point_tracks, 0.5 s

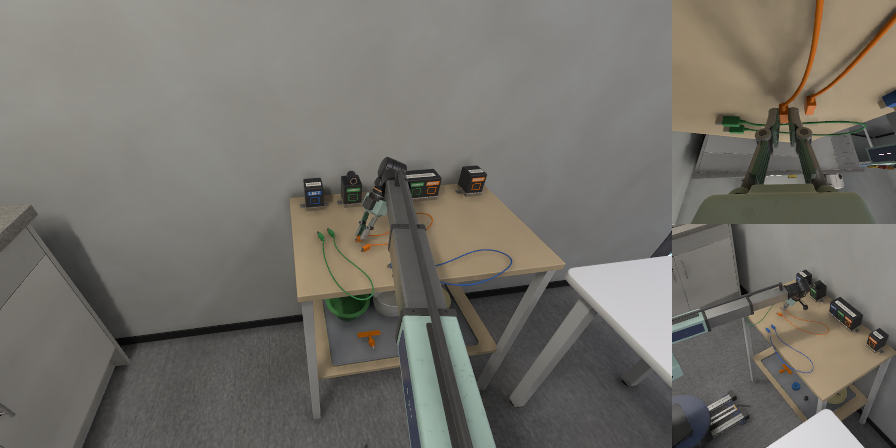R 87 33 1063, -39 88 28, 62 47 -63, 11. Base. Camera 709, 0 -79 -61
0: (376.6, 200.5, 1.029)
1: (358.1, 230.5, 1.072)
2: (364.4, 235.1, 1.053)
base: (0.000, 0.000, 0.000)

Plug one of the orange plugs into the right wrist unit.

0: (395.1, 181.0, 1.007)
1: (383.2, 213.4, 1.067)
2: (386.1, 216.2, 1.051)
